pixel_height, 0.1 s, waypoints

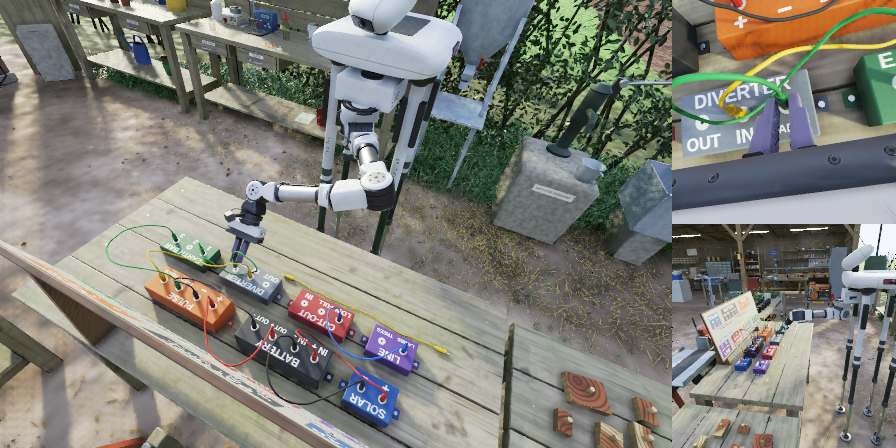R -239 776 592, -28 74 -61, -90 1 43, 11. Base. Camera 854, 7 71 71, 100 -9 0

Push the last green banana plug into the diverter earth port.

R236260073501500499489 B500500500
